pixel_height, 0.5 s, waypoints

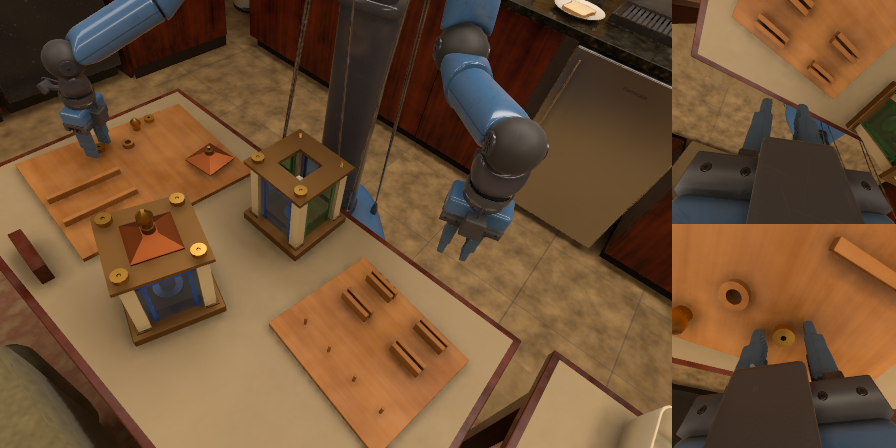R -486 734 784, 0 100 0, -16 0 -99, 44. L 276 545 417, 0 100 0, -93 0 37, 28. Base. Camera 765, 10 77 63, 99 -13 0

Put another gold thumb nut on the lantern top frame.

R097145027500500500460 L453246220500500500500 B500500500
